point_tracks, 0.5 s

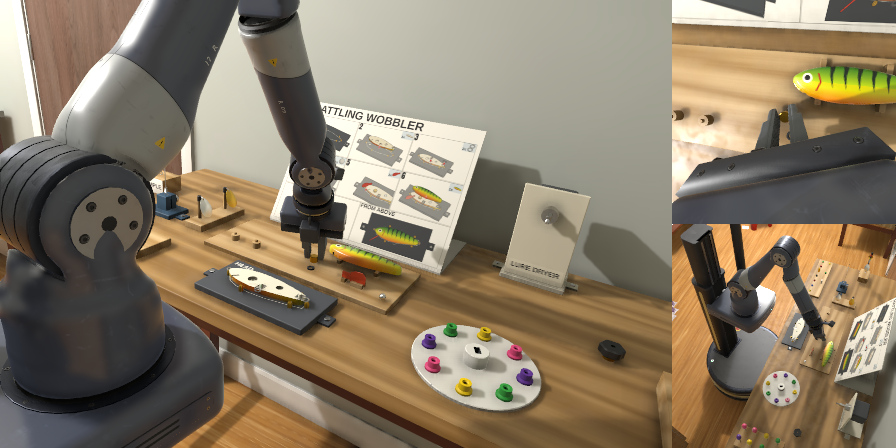R -41 53 879, -2 68 74, 99 14 -10, 15. Base. Camera 421, 9 -92 -38
0: (312.8, 206.9, 0.791)
1: (304.6, 249.5, 0.880)
2: (322.7, 252.1, 0.877)
base: (0.000, 0.000, 0.000)

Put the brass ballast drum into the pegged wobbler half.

0: (313.0, 200.6, 0.785)
1: (306.2, 244.0, 0.876)
2: (321.4, 246.2, 0.873)
